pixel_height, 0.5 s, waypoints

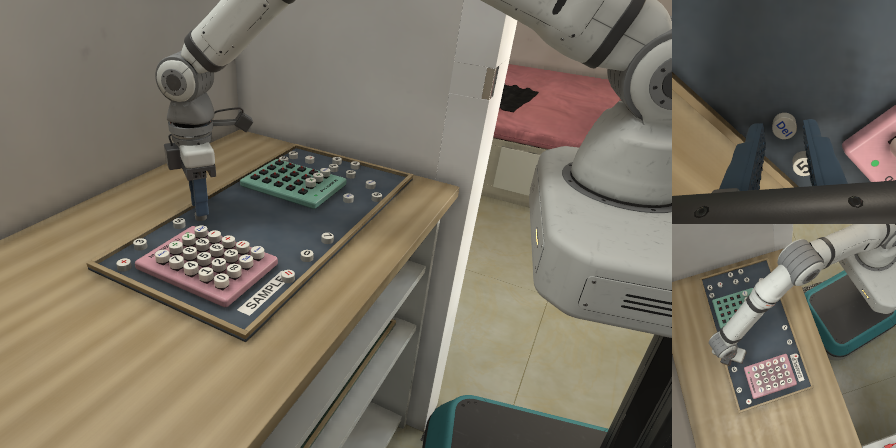R -221 447 804, 1 100 0, 41 0 -91, 30. Base. Camera 482, 2 51 86, 100 -4 0

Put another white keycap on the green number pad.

R199209023500500500470
